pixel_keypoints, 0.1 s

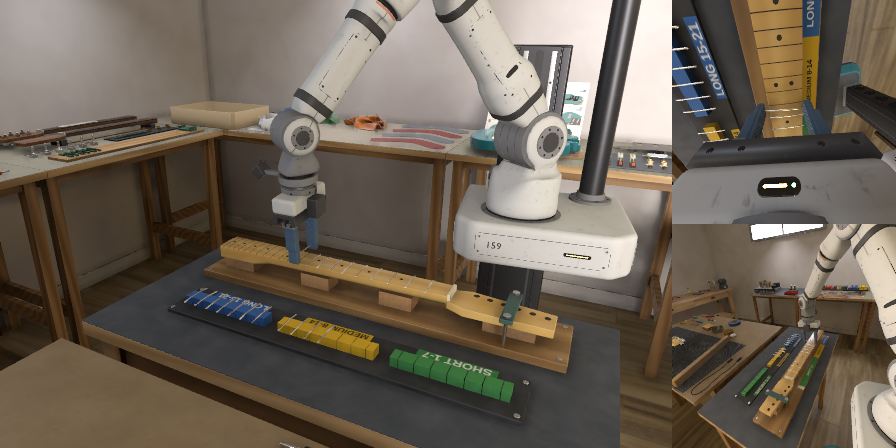R -61 48 942, 4 91 42, 47 -39 79, 54. Base. Camera 456, 0 -94 -35

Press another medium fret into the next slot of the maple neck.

R462453503457553508476530500 B500500500
